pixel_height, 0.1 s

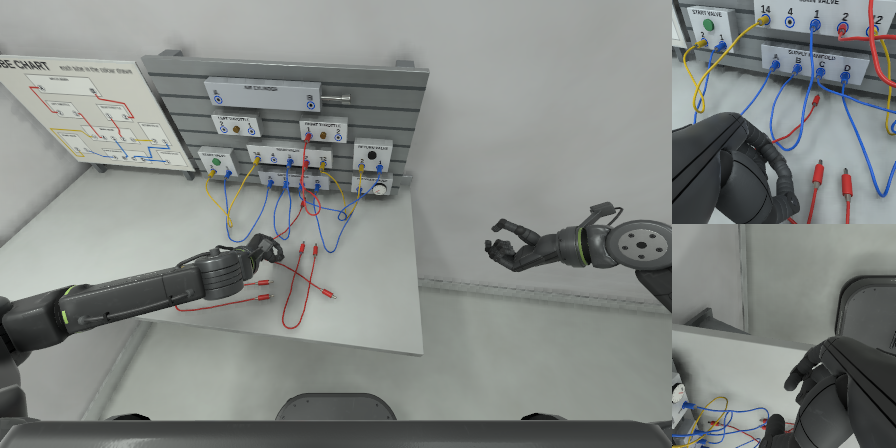R 303 413 300, -74 15 66, 2 98 -20, 15, tips 14 20 91, 14 58 92, 5 37 62, -9 34 55, -18 33 50. L -132 529 333, 60 76 24, 49 -11 -86, 0, tips 14 -34 90, 16 -41 91, 6 -38 53, -8 -36 47, -19 -35 43. Base. Head 0 52. Camera 613, 0 78 62, 100 0 0

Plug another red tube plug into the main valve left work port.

R486234200500500500499t500500500i501500500m500499499r500500500l500500500 L285248056501478500509t501512501i498485500m500501508r500503506l501503505 E500499
